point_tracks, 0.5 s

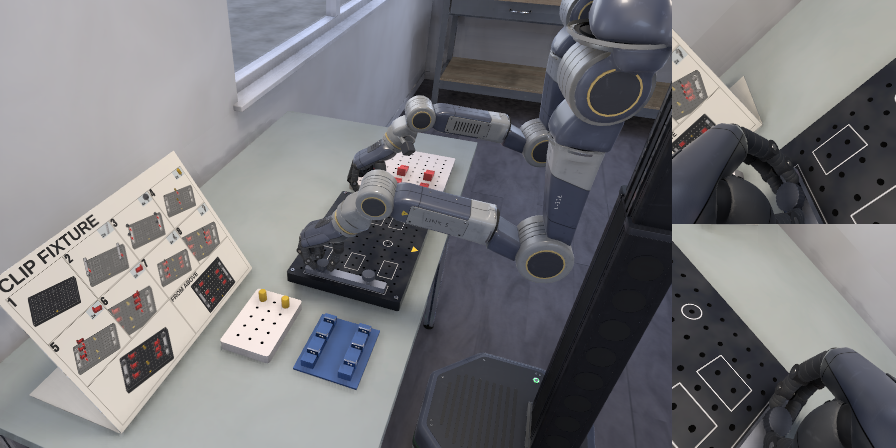R 79 -84 1258, 0 81 59, -100 -5 7, 18, tips 15 30 124, 24 63 125, 6 62 124, -10 41 57, -22 41 51. L -27 82 1029, 0 81 59, 92 24 -32, 19, tips 14 -30 124, 24 -64 125, 6 -63 124, -10 -41 57, -22 -41 51. Base. Camera 709, 1 -81 -59
0: (368.1, 147.7, 1.187)
1: (373.6, 190.3, 1.256)
2: (358.8, 189.6, 1.259)
3: (0.015, 0.030, 0.124)
4: (0.024, 0.063, 0.125)
5: (0.006, 0.062, 0.124)
6: (-0.010, 0.041, 0.057)
7: (-0.022, 0.041, 0.051)
10: (321.2, 215.0, 0.959)
11: (330.4, 264.6, 1.023)
12: (313.5, 259.7, 1.036)
13: (0.014, -0.030, 0.124)
14: (0.024, -0.064, 0.125)
15: (0.006, -0.063, 0.124)
16: (-0.010, -0.041, 0.057)
17: (-0.022, -0.041, 0.051)
base: (0.000, 0.000, 0.000)

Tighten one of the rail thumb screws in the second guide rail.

0: (368.0, 147.6, 1.186)
1: (368.2, 192.1, 1.249)
2: (363.6, 187.7, 1.265)
3: (0.018, 0.048, 0.118)
4: (0.022, 0.054, 0.122)
5: (0.006, 0.056, 0.122)
6: (-0.011, 0.043, 0.055)
7: (-0.022, 0.042, 0.051)
10: (320.4, 214.8, 0.960)
11: (321.7, 265.5, 1.021)
12: (320.2, 258.3, 1.039)
13: (0.015, -0.044, 0.120)
14: (0.022, -0.057, 0.123)
15: (0.006, -0.060, 0.123)
16: (-0.010, -0.043, 0.056)
17: (-0.022, -0.042, 0.051)
